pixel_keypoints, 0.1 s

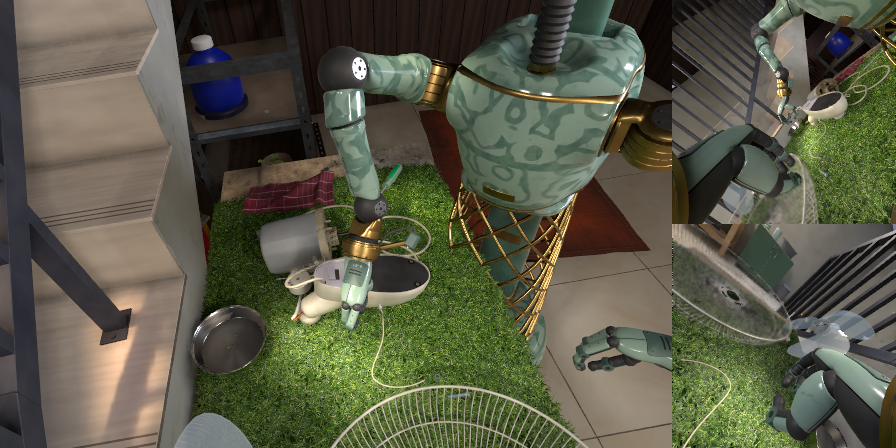R 37 167 707, 4 78 63, -40 59 -70, 5, tips 14 26 91, 15 52 92, 5 37 62. L 362 198 577, -36 60 72, 89 44 8, 9, tips 13 -29 105, 17 -50 105, 3 -50 105. Camera 740, -10 -70 -71

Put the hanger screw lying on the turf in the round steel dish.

R551579506552635513548655509t500500500i500500500m499500500 L829652500759710500742698500t500500500i500500500m500500500
